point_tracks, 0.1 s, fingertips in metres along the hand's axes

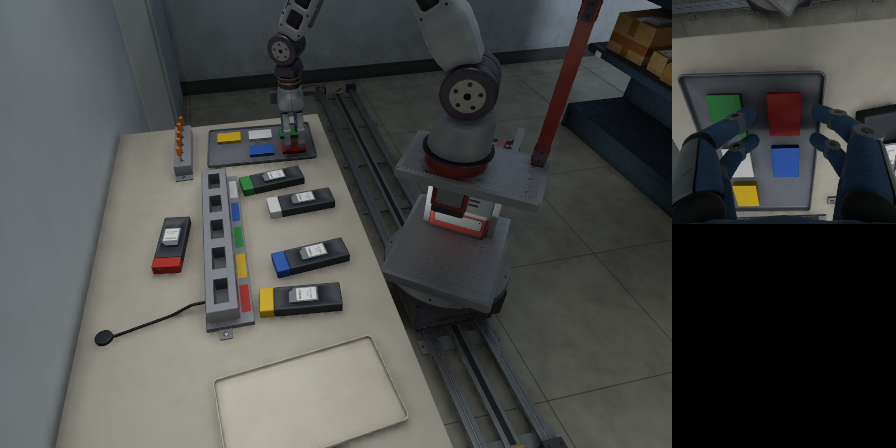R -121 -247 1325, -1 75 67, 17 66 -73, 61, tips 19 -39 147, 18 39 147, -18 39 147, -18 -39 147. Base. Camera 744, 0 -75 -66
0: (289.1, 94.5, 1.245)
1: (290.2, 126.9, 1.355)
2: (293.3, 142.1, 1.296)
3 thumb: (0.019, -0.039, 0.147)
4 index: (0.018, 0.039, 0.147)
5 middle: (-0.018, 0.039, 0.147)
6 ring: (-0.018, -0.039, 0.147)
base: (0.000, 0.000, 0.000)

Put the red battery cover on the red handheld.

0: (289.3, 99.6, 1.255)
1: (290.3, 131.4, 1.365)
2: (293.4, 146.7, 1.305)
3 thumb: (0.019, -0.038, 0.147)
4 index: (0.018, 0.038, 0.147)
6 ring: (-0.018, -0.038, 0.147)
